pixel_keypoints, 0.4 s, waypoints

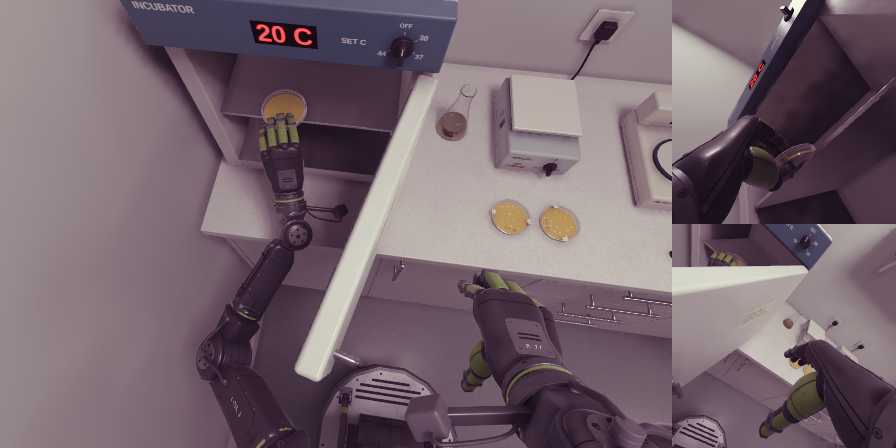R 165 134 438, 1 37 93, 14 -92 37, 96, tips 15 -12 123, 21 106 124, 4 106 125, -13 107 122, -28 104 102. L -98 -202 713, -15 -92 37, -3 37 93, 10, tips 15 -33 124, 21 -59 125, 4 -58 125, -13 -56 121, -27 -56 109. Camera 1716, -1 -37 -93

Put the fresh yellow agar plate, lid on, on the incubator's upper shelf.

R675644500631735500631591500 L458419505452348498451339512t500482494i499511495m500504498r501504498l500500500
